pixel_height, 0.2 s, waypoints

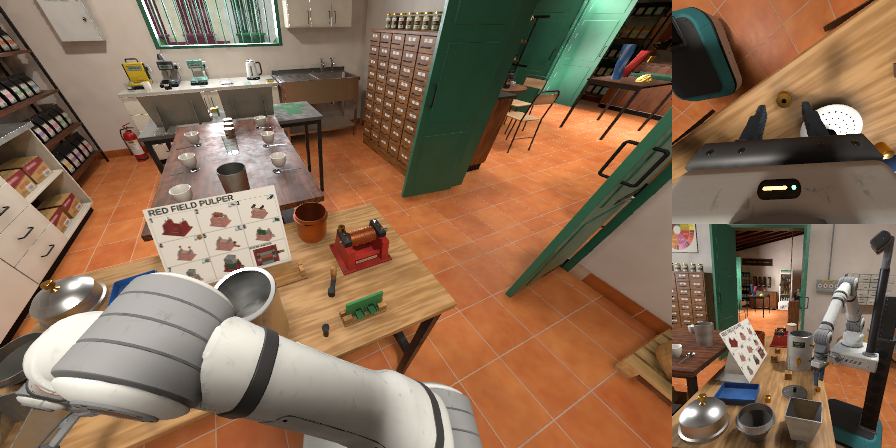R -443 658 110, 1 100 0, -99 1 12, 50. Base. Camera 719, 0 66 75, 100 0 0

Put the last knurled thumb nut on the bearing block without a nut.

R146411034500500500500 B500500500
